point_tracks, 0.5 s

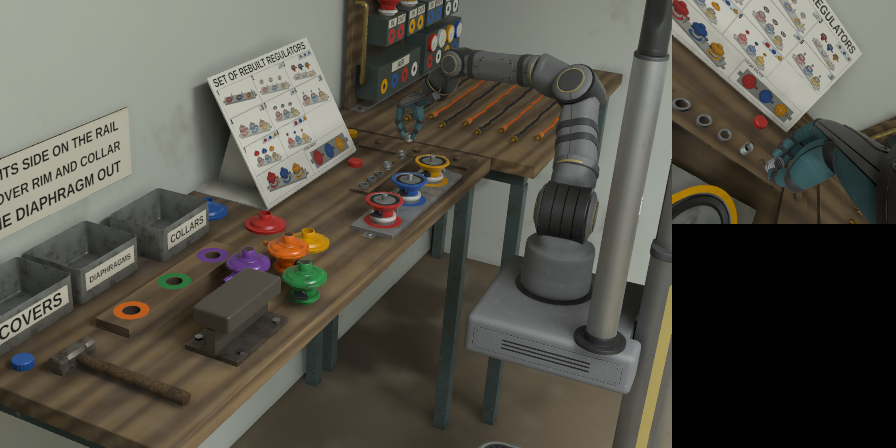R 169 -210 2237, -4 90 43, -79 -29 54, 11, tips 13 27 104, 20 50 105, 5 50 105. Base. Camera 850, 4 -90 -42
0: (411.5, 82.7, 2.185)
1: (413.2, 134.1, 2.228)
2: (402.3, 131.0, 2.245)
3: (0.013, 0.027, 0.104)
4: (0.020, 0.050, 0.105)
5: (0.005, 0.050, 0.105)
base: (0.000, 0.000, 0.000)

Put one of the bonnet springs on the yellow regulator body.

0: (436.9, 88.1, 2.124)
1: (436.3, 140.5, 2.169)
2: (428.8, 138.3, 2.180)
3: (0.014, 0.042, 0.099)
4: (0.019, 0.042, 0.102)
5: (0.005, 0.042, 0.102)
